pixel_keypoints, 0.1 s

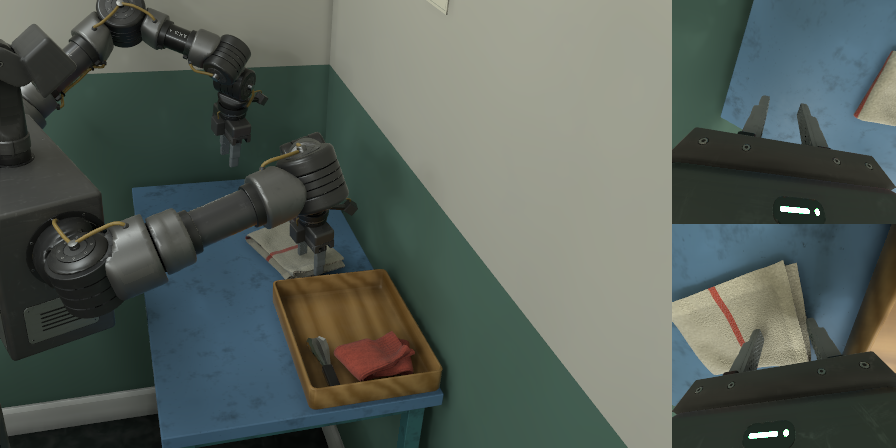R -56 77 1696, -5 74 67, 51 59 -62, 60. L -254 -163 1853, -15 74 66, 50 63 -59, 40. Base. Camera 969, 6 -86 -51

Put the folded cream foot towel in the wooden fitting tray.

R474498504464542504482576504 L396334500 B500500500
